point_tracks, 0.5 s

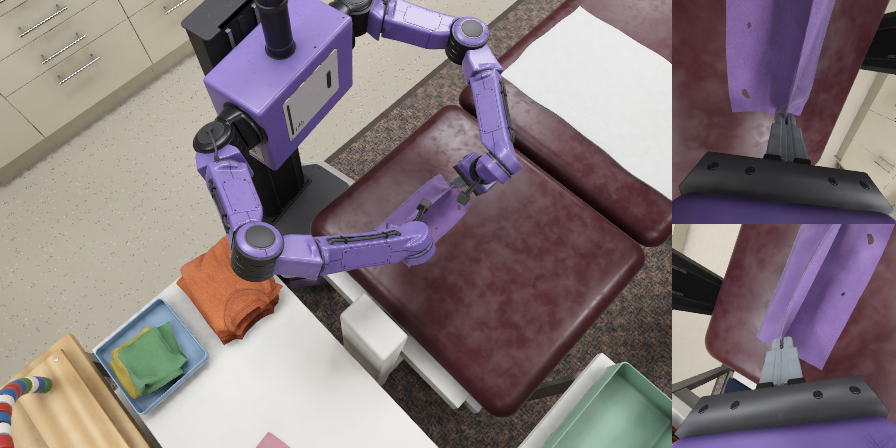R 158 29 1269, -3 -5 100, 97 26 4, 3. L 320 -112 1323, -23 12 97, -65 -76 -6, 2. Base. Camera 2024, -4 -40 -92
0: (405.7, 238.5, 1.149)
1: (393.1, 233.4, 1.269)
2: (401.8, 235.7, 1.270)
10: (479.4, 170.9, 1.207)
11: (453.7, 177.6, 1.322)
12: (458.9, 183.9, 1.324)
base: (0.000, 0.000, 0.000)

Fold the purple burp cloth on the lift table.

0: (421.9, 262.8, 1.176)
1: (404.4, 251.2, 1.292)
2: (413.6, 253.8, 1.296)
10: (493.3, 195.5, 1.234)
11: (464.2, 196.1, 1.346)
12: (468.4, 201.9, 1.350)
